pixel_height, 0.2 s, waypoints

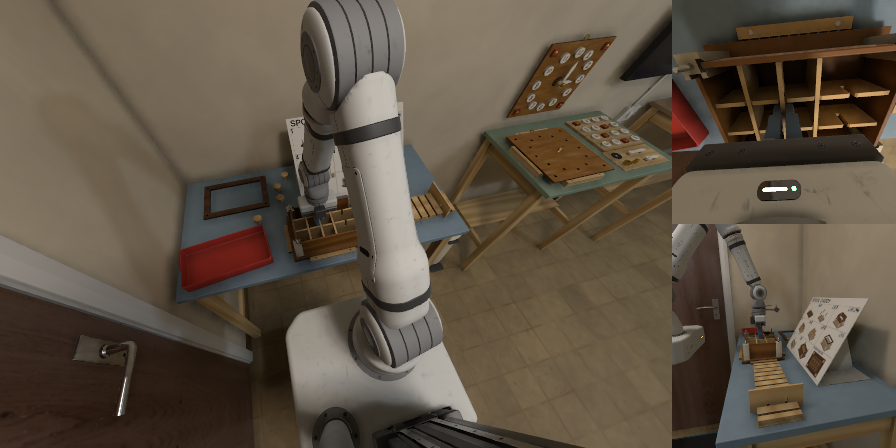R -55 670 467, 0 100 -1, 96 0 26, 4. Base. Camera 738, 0 83 56, 100 0 0

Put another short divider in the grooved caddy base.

R319221064500500500496
